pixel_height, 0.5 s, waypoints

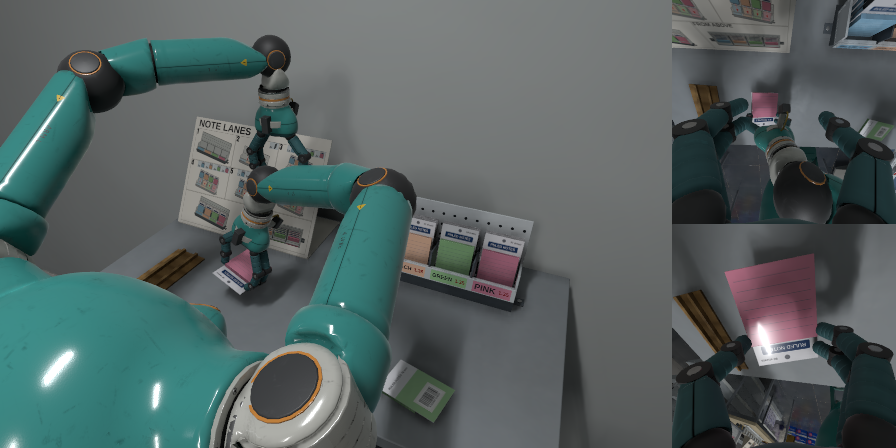R -215 616 773, -34 94 7, 74 31 -60, 69, tips 0 -45 145, 12 42 147, -12 41 147. L -119 419 852, 0 100 0, 90 0 -44, 78, tips 0 48 145, 12 -47 147, -12 -47 147. Base. Camera 690, 0 54 84, 100 1 0

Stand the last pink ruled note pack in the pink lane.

R285261099488555573485t500512499i500490499m500490499 L280172271t500500500i500500500m500500500 B500500500
